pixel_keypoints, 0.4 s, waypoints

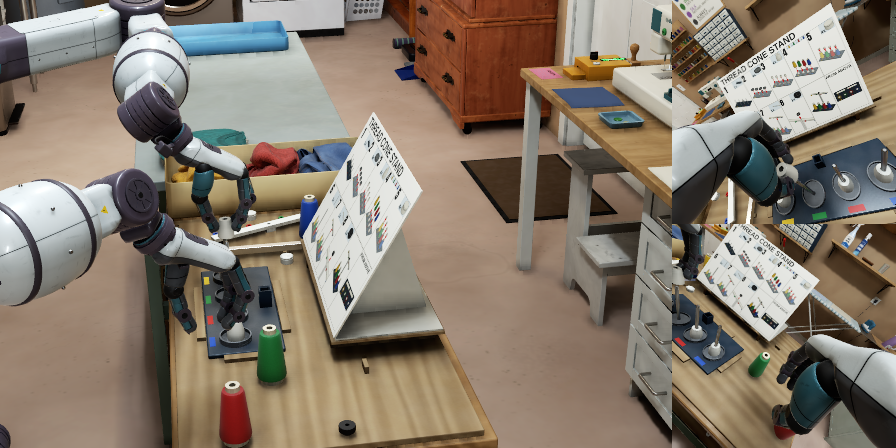R -197 144 1603, 2 91 41, 93 -16 32, 35, tips 21 30 153, 34 85 155, 9 86 155. L -205 -6 1940, 3 91 41, -93 17 -32, 19, tips 21 -36 153, 34 -75 155, 9 -76 154. Base. Camera 971, -2 -91 -41

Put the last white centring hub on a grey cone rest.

R366533500355643501387633500t500500500i500500500 L384412503383503504395500502t501488497i499507498m500505498 B500500500
